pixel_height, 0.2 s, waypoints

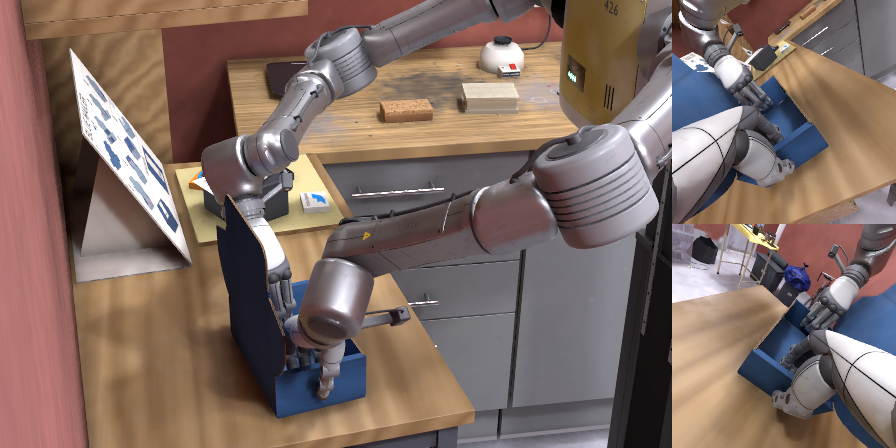R -103 879 1351, 0 100 2, 41 2 -91, 25, tips 16 33 133, 25 74 136, 7 73 135, -11 72 131. L -28 875 1162, 0 100 0, 35 0 -94, 3, tips 17 -42 133, 24 -62 135, 6 -62 134, -12 -62 131. Base. Camera 911, 0 47 88, 100 1 0

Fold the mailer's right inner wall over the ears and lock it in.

R272315028509500505485t500509499i499491498m499496499r500496500 L320389030500500500497t493472487i498519492m500508497r500505498 B500500500
